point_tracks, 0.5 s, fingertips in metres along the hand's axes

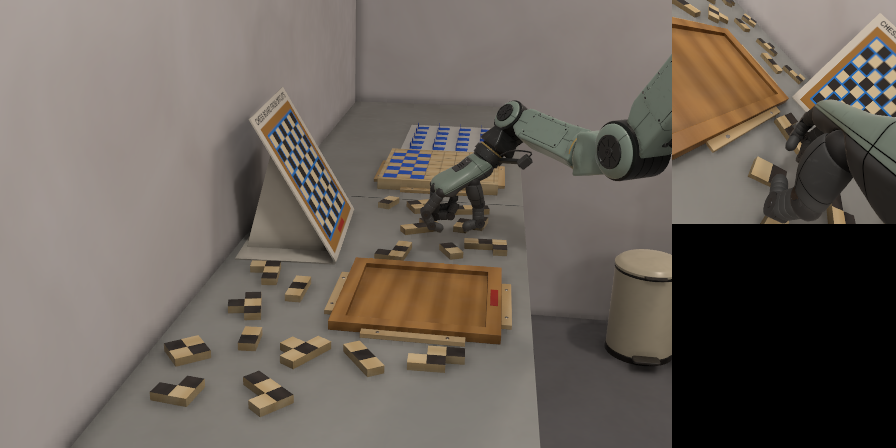R 243 16 1742, -3 94 34, -99 2 -16, 24, tips 22 26 129, 23 86 131, 8 52 90, -13 48 79. Base. Camera 660, 0 -94 -34
0: (455.6, 175.9, 1.701)
1: (461.1, 230.5, 1.745)
2: (440.7, 231.0, 1.738)
3 thumb: (0.022, 0.026, 0.129)
4 index: (0.023, 0.086, 0.131)
5 middle: (0.008, 0.052, 0.090)
6 ring: (-0.013, 0.048, 0.079)
base: (0.000, 0.000, 0.000)

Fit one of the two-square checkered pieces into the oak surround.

0: (455.2, 184.0, 1.708)
1: (458.8, 238.1, 1.753)
2: (442.2, 239.2, 1.742)
3 thumb: (0.022, 0.030, 0.128)
4 index: (0.023, 0.082, 0.130)
5 middle: (0.008, 0.052, 0.089)
